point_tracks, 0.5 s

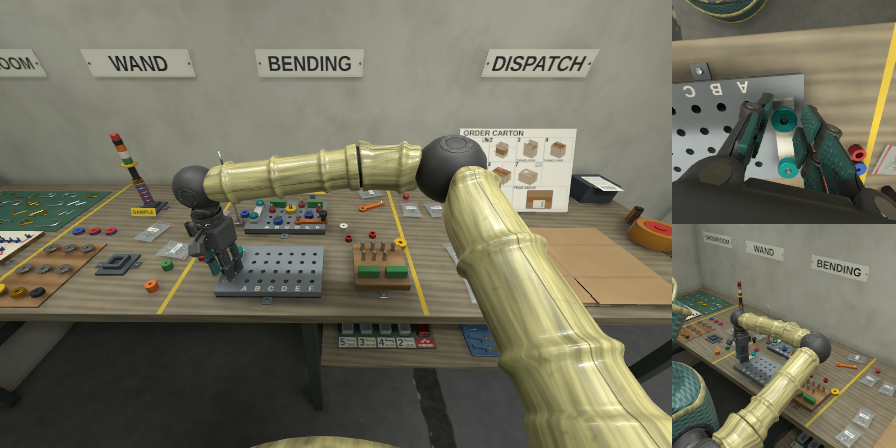R -280 110 649, -1 79 61, -93 -23 29, 35. Base. Head 7 37. Camera 1321, 0 -80 -60
0: (212.3, 229.4, 0.576)
1: (234.6, 268.9, 0.641)
2: (217.1, 262.9, 0.657)
base: (0.000, 0.000, 0.000)
head: (0.121, 0.644)

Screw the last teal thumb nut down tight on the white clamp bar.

0: (212.5, 229.4, 0.576)
1: (236.7, 261.4, 0.662)
2: (214.6, 270.3, 0.637)
